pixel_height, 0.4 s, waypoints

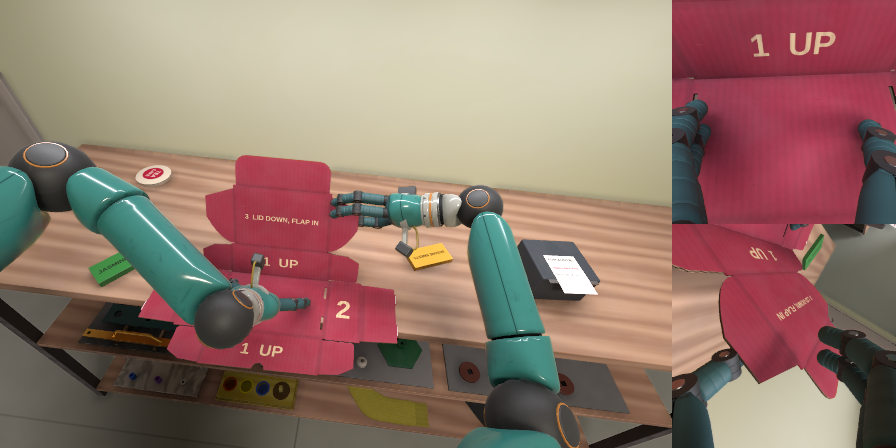R 44 422 457, -89 37 27, -46 -79 -41, 58, tips 0 -37 146, 12 38 146, -12 38 146. L -104 559 359, 7 76 65, 99 5 -16, 126, tips 0 76 145, 12 -74 147, -12 -75 146. Base. Camera 578, 4 70 71, 100 -6 0

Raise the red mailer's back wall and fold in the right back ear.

R363211147490501501502t500499500i500500500m500500500 L267296013499499500492t500498501m500507502 B500500500
